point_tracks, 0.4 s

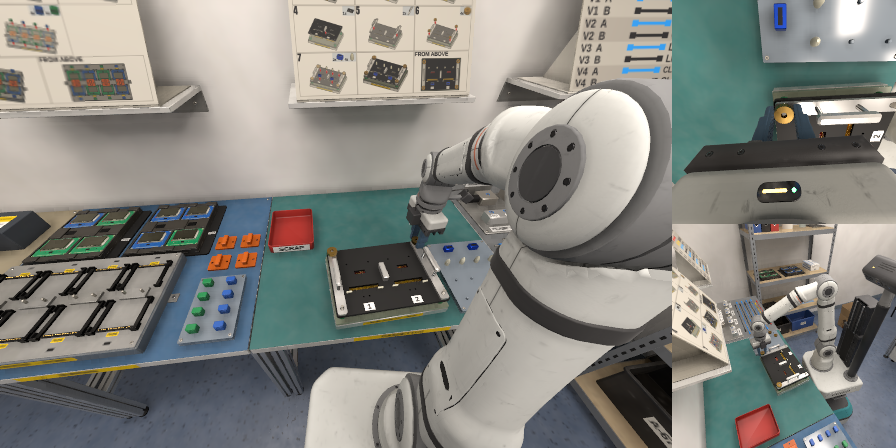R 231 45 637, 1 73 69, 19 67 -72, 27. Base. Camera 549, 0 -73 -68
0: (427.7, 205.8, 0.555)
1: (412.5, 232.9, 0.654)
2: (419.9, 244.8, 0.620)
base: (0.000, 0.000, 0.000)

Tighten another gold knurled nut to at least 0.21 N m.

0: (427.7, 206.3, 0.554)
1: (417.3, 236.9, 0.642)
2: (414.4, 241.1, 0.631)
